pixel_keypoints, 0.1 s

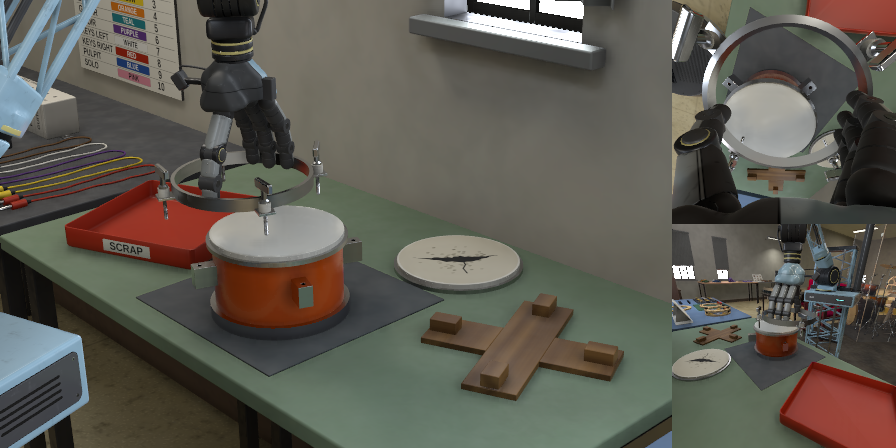R -142 -76 1677, 3 92 38, 43 -36 83, 149, tips 0 -86 176, 30 90 176, 0 86 178, -30 89 176. Camera 1555, -3 -93 -37

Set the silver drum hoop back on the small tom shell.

R415313483391460481447404485t500476489i500518492m500500500r500518492
